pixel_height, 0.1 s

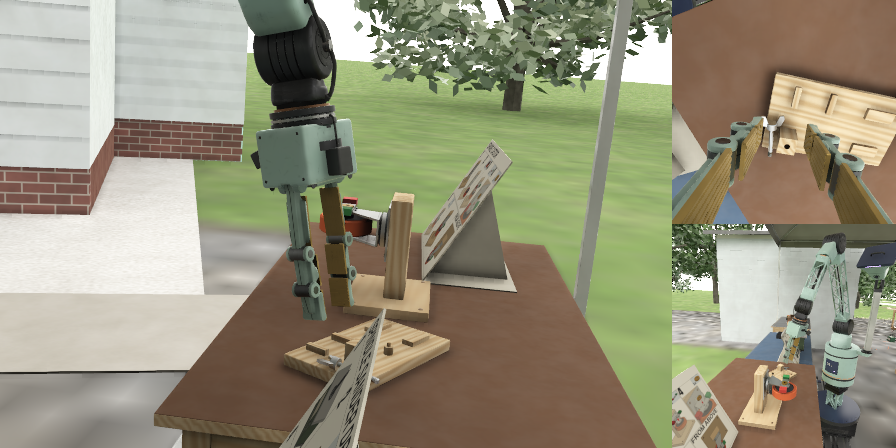R 12 334 1028, 20 98 -7, 55 -5 83, 56. Base. Camera 450, 2 22 98, 100 -7 0

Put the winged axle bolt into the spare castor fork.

R324306104493497500500 B500500500
